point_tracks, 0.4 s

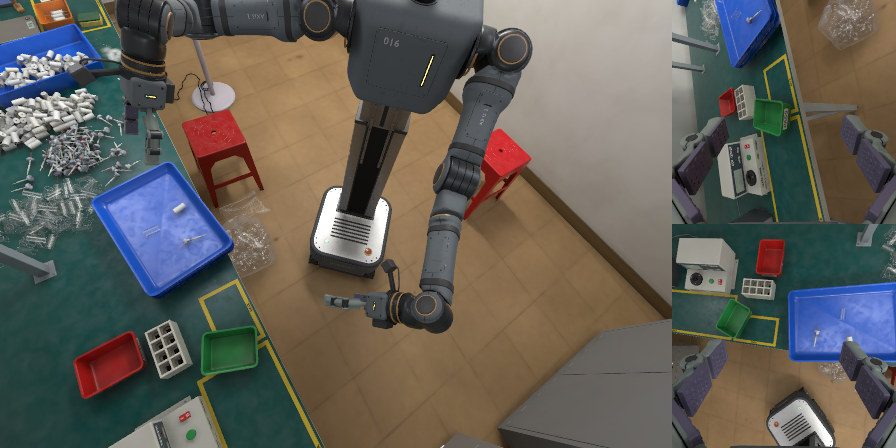R -380 -147 604, -36 76 53, -63 -62 46, 106. L 12 181 751, -77 4 63, 63 14 76, 106. Camera 1038, 9 -45 -89
0: (141.9, 85.9, 0.541)
1: (151.4, 164.8, 0.575)
2: (129.5, 131.8, 0.634)
10: (383.0, 304.1, 0.675)
11: (354.9, 296.7, 0.799)
12: (322.6, 298.8, 0.703)

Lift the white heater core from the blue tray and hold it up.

0: (171.5, 183.4, 0.731)
1: (167.1, 238.4, 0.757)
2: (160.8, 205.1, 0.830)
10: (383.1, 304.1, 0.675)
11: (355.0, 296.6, 0.799)
12: (322.7, 298.7, 0.703)
